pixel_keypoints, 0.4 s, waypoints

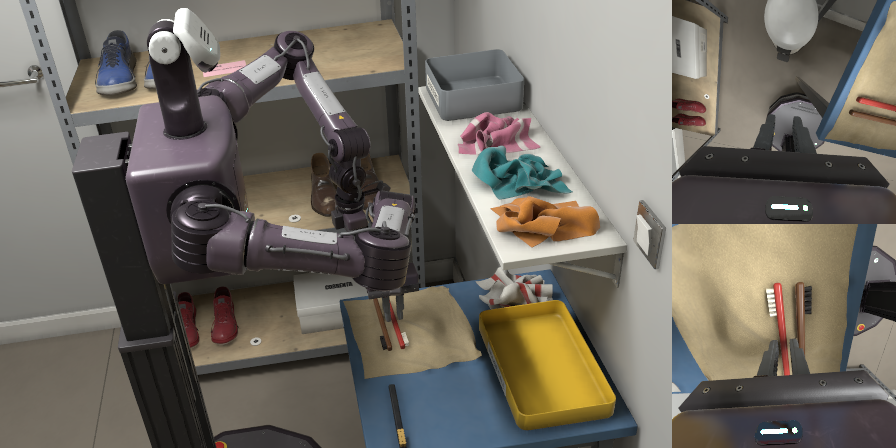R 129 201 1755, 10 82 57, -98 17 -7, 16. L 45 59 1904, 9 82 57, 30 52 -80, 25. Base. Camera 1207, -9 -82 -57

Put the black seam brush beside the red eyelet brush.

R555631424568694427548698427 L514473500520541501515528498 B500500500
